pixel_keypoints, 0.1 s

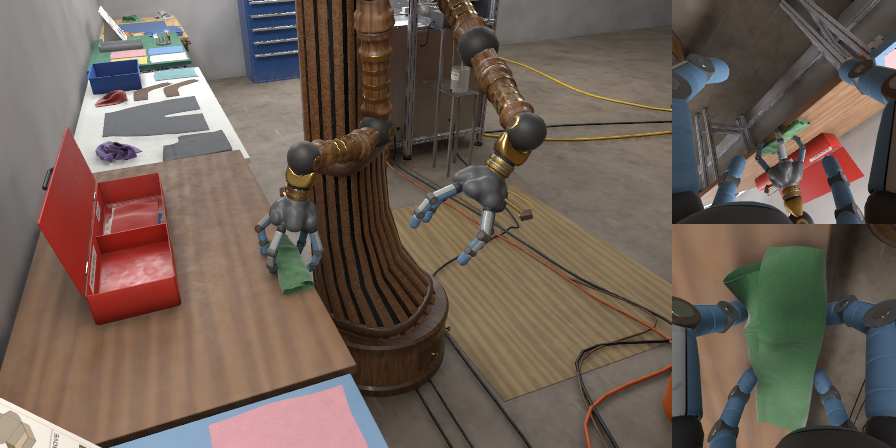R -131 91 1314, -19 88 43, 89 34 -30, 108, tips 0 -65 178, 62 1 178, 1 63 178, -62 0 178. L 248 27 1135, -54 79 29, 28 50 -82, 160, tips 0 89 179, 90 0 179, 0 -90 179, -90 0 179. Base. Camera 1599, -3 -86 -51

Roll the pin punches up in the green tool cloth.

R458489501432538498468561503t500506499i490498499m498490499r509500499 L640453500625548503591489498t500500500i501500499m500500500r500500499 B500500500
